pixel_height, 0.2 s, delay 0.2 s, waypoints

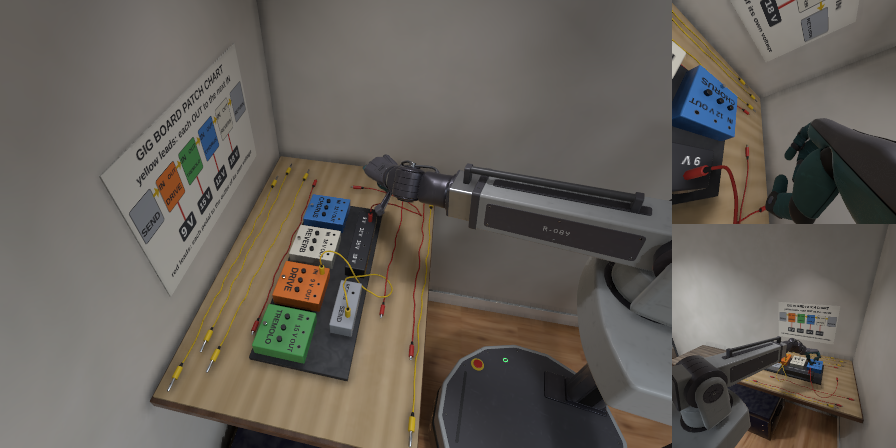R 116 720 849, 20 84 51, -65 -28 71, 8, tips 17 28 104, 18 67 105, 6 36 87, -8 31 79, -18 32 71. Base. Camera 902, -1 72 69, 100 1 0

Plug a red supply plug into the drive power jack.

R378175173489515521499t499500501i500500500m500500500r500500499l501500501 B500500500
